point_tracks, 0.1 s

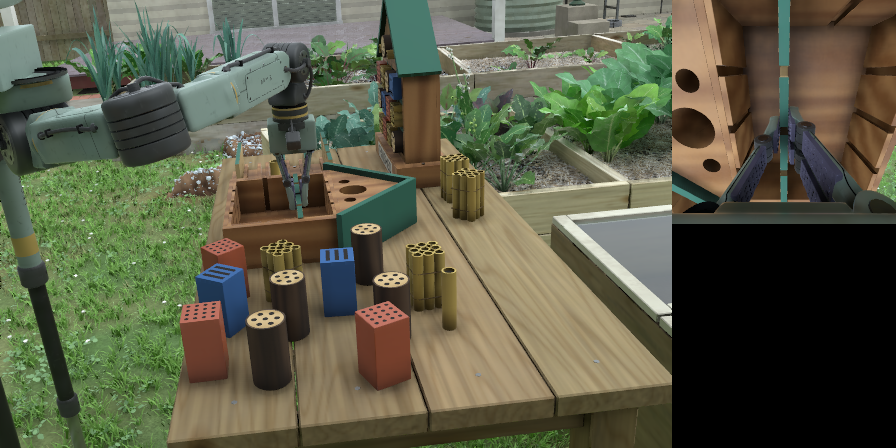R -70 -50 1299, 7 93 37, -99 10 -6, 8. Base. Camera 505, -7 -93 -37
0: (291.1, 132.8, 1.255)
1: (304.6, 195.3, 1.300)
2: (289.3, 196.7, 1.298)
base: (0.000, 0.000, 0.000)

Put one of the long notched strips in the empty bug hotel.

0: (291.2, 134.3, 1.256)
1: (302.5, 196.9, 1.301)
2: (291.7, 197.9, 1.300)
